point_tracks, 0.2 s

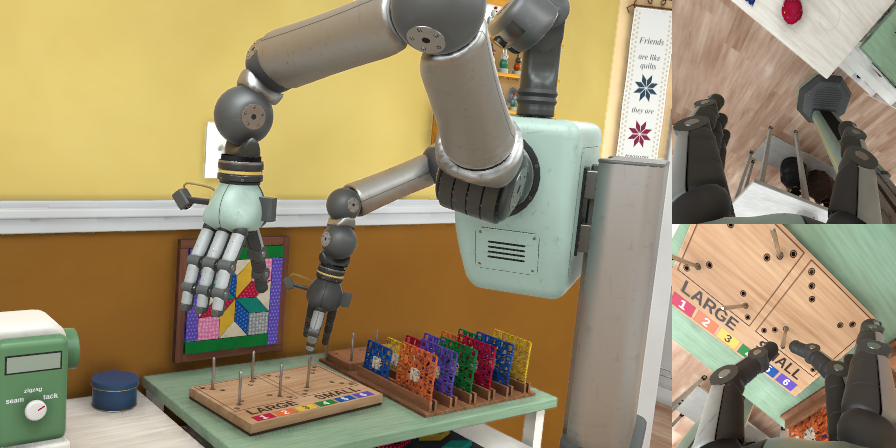R -53 261 1774, -25 96 10, 9 -7 99, 12, tips 0 -16 145, 23 89 140, 0 14 147, -23 81 144. L -137 90 1093, -7 99 14, 41 -10 91, 126, tips 0 76 145, 23 -74 147, 0 -74 147, -23 -74 147. Base. Camera 635, 8 -99 -14
0: (324.7, 290.8, 1.763)
1: (309.8, 345.2, 1.759)
2: (311.6, 342.0, 1.790)
3: (0.000, -0.016, 0.145)
4: (0.023, 0.089, 0.140)
5: (0.000, 0.014, 0.147)
6: (-0.023, 0.081, 0.144)
10: (237.8, 201.1, 1.076)
11: (259.8, 281.2, 1.159)
12: (202.1, 300.3, 1.027)
13: (0.000, 0.076, 0.145)
14: (0.023, -0.074, 0.147)
15: (0.000, -0.074, 0.147)
16: (-0.023, -0.074, 0.147)
base: (0.000, 0.000, 0.000)

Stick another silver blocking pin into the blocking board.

0: (327.3, 285.6, 1.786)
1: (311.8, 339.5, 1.765)
2: (313.1, 338.2, 1.798)
3: (0.000, -0.017, 0.145)
4: (0.023, 0.097, 0.134)
5: (0.000, 0.015, 0.147)
6: (-0.023, 0.099, 0.132)
10: (238.3, 200.8, 1.077)
11: (260.1, 280.9, 1.160)
12: (202.4, 299.8, 1.028)
